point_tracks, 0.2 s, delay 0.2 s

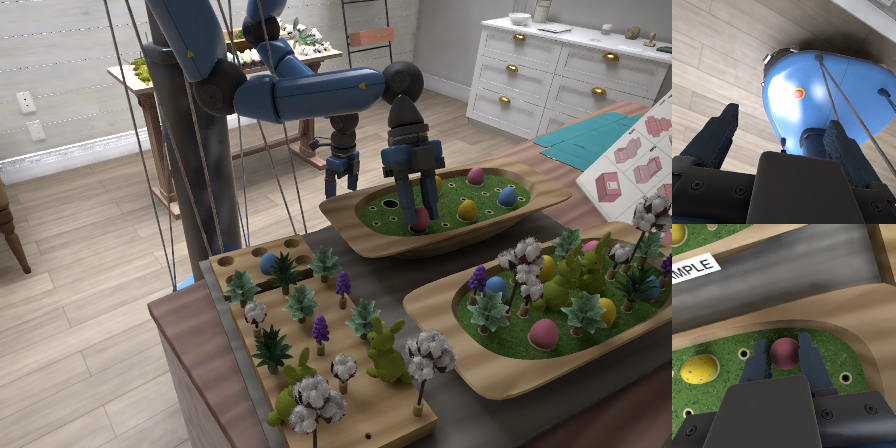R 147 -15 784, 17 98 10, -93 19 -31, 32. L 17 -87 1290, -2 82 57, -59 45 -68, 94. Base. Camera 1339, 2 -82 -57
0: (409.4, 144.8, 0.771)
1: (432.7, 211.3, 0.792)
2: (406.5, 216.9, 0.776)
10: (342.1, 154.0, 1.222)
11: (328.9, 200.7, 1.252)
12: (352.0, 184.6, 1.329)
base: (0.000, 0.000, 0.000)

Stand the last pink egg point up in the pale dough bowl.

0: (409.4, 150.0, 0.776)
1: (435.8, 215.3, 0.800)
2: (402.2, 222.4, 0.779)
10: (342.2, 154.0, 1.222)
11: (328.9, 200.7, 1.252)
12: (352.1, 184.6, 1.329)
